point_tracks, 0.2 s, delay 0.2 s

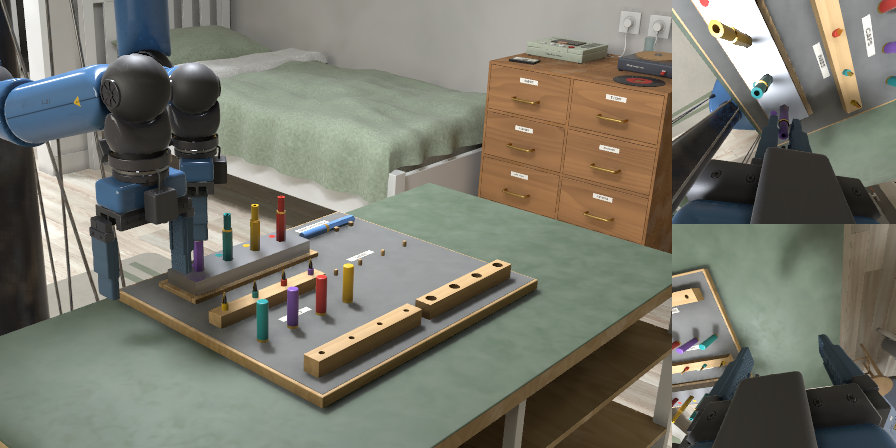R -225 59 1106, -2 93 36, -68 25 -69, 94. L -214 9 1451, -2 93 36, 17 36 -92, 19. Base. Camera 1474, 3 -93 -36
0: (140.2, 176.6, 1.062)
1: (183.4, 259.6, 1.145)
2: (104.5, 287.2, 1.066)
10: (194.7, 154.5, 1.407)
11: (197.4, 233.1, 1.433)
12: (196.7, 224.0, 1.469)
base: (0.000, 0.000, 0.000)

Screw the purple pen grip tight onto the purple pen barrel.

0: (140.3, 176.7, 1.062)
1: (183.4, 259.6, 1.145)
2: (104.5, 287.2, 1.066)
10: (194.5, 154.3, 1.407)
11: (202.3, 230.8, 1.442)
12: (191.1, 226.2, 1.459)
